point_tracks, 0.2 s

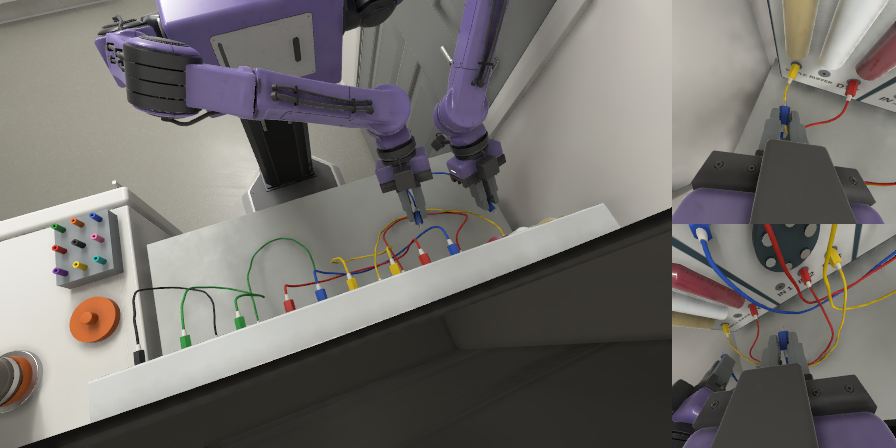R 161 -24 672, 37 79 48, -92 25 29, 14. L 319 -51 709, 46 73 51, -84 55 -2, 14. Base. Camera 776, 0 -37 -93
0: (398.8, 157.9, 0.614)
1: (424.0, 208.8, 0.667)
2: (407.0, 213.3, 0.677)
10: (471.4, 151.5, 0.648)
11: (479.2, 203.3, 0.708)
12: (492.7, 194.4, 0.709)
base: (0.000, 0.000, 0.000)

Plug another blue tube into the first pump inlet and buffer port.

0: (402.4, 195.3, 0.611)
1: (431.2, 240.4, 0.665)
2: (417.4, 245.3, 0.673)
10: (468.0, 172.4, 0.653)
11: (472.9, 223.2, 0.714)
12: (485.2, 217.5, 0.712)
